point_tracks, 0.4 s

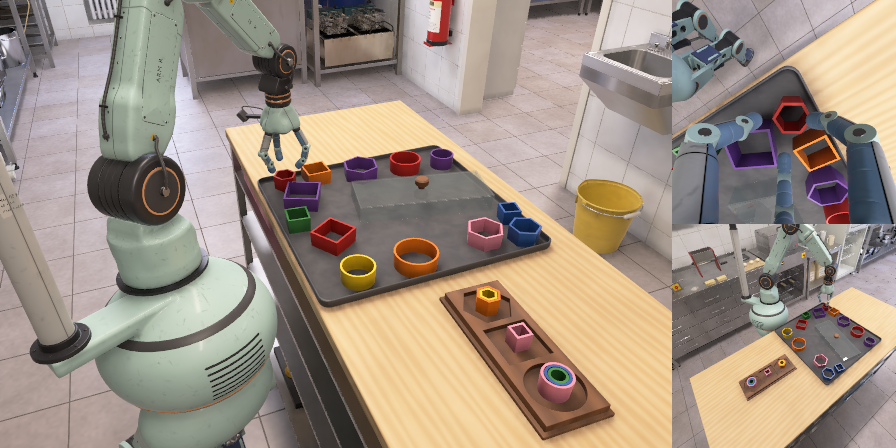R -128 -150 1340, 2 83 55, 65 -43 63, 58, tips 0 -37 146, 32 18 147, -32 19 146. Base. Camera 705, -1 -83 -56
0: (278.4, 114.5, 1.274)
1: (270.7, 166.9, 1.316)
2: (293.4, 155.4, 1.364)
3: (0.000, -0.037, 0.146)
4: (0.032, 0.018, 0.147)
5: (-0.032, 0.019, 0.146)
base: (0.000, 0.000, 0.000)

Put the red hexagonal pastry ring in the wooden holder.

0: (277.8, 119.9, 1.287)
1: (269.9, 171.5, 1.330)
2: (292.4, 159.8, 1.379)
3: (0.000, -0.036, 0.146)
5: (-0.031, 0.018, 0.146)
